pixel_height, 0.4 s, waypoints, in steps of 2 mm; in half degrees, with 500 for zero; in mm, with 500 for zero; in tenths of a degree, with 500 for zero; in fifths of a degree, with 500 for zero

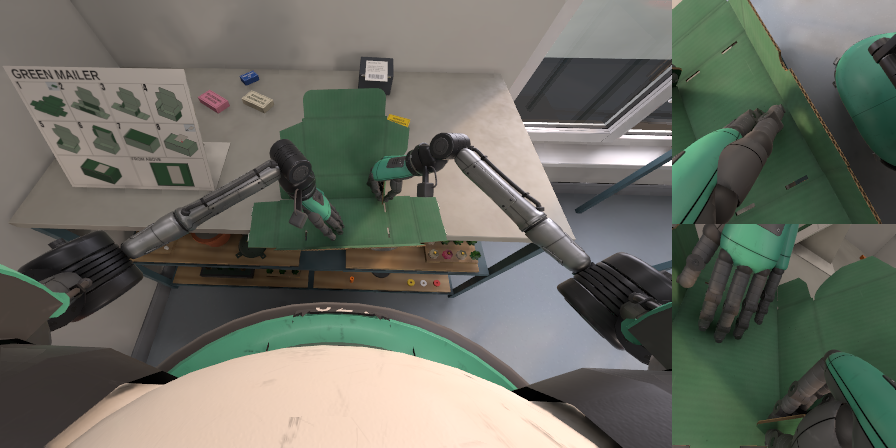R 118 556 379, 0 100 -4, -93 2 38, 1, tips 15 33 124, 20 46 124, 4 52 124, -13 52 123, -28 57 110. L -85 559 286, -49 87 -8, -86 -50 -11, 30, tips 55 -104 74, 27 -143 96, 5 -154 101, -18 -145 97, -39 -121 88. Base. Head 2 60. Camera 1385, 0 88 47, 100 0 0

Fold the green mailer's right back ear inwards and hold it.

R380201410527501502499t502516495i500493497m500498499r501494497l500498499 L298229409497500507485t500500500m501519517r500500500l499498497 B500500500 E500499
